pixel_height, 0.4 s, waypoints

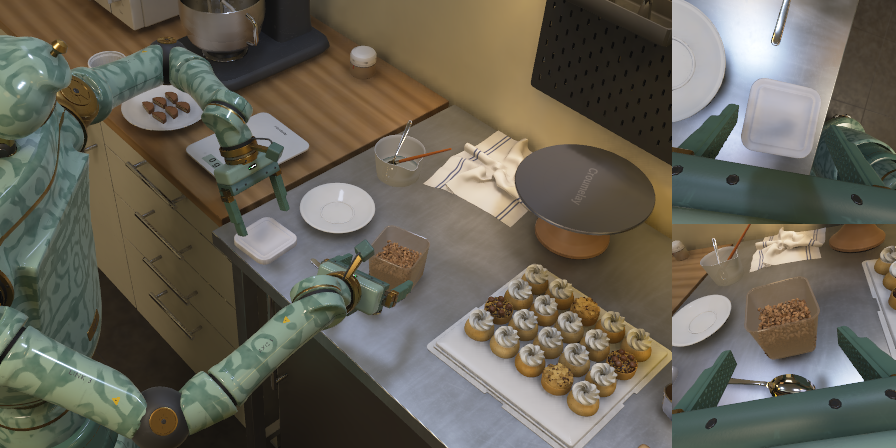R 89 1114 1090, 47 45 76, 85 0 -53, 110. L -118 1134 1256, 29 91 -30, -71 -1 -70, 94. Camera 1195, 1 68 74, 100 -2 0

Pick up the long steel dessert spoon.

R351285119487515515501 L298232071500499500454
